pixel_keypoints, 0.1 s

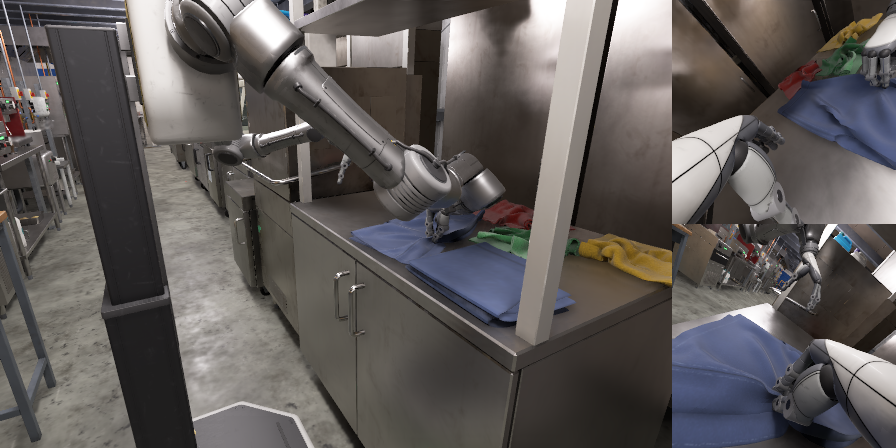R 280 36 1090, -8 84 54, -41 -52 75, 0, tips 17 39 134, 26 55 136, 8 56 135, -11 48 130. L 73 -152 1297, 2 94 33, -96 11 -26, 104, tips 9 10 133, 25 -112 135, 6 -112 135, -11 -113 131. Base. Camera 1280, -2 -95 -32

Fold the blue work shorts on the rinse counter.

R605464500596519503594516497t504535483i493477489m498490495r500499500 L520380500t500500500i500500500m500500500r500501500 B500500500
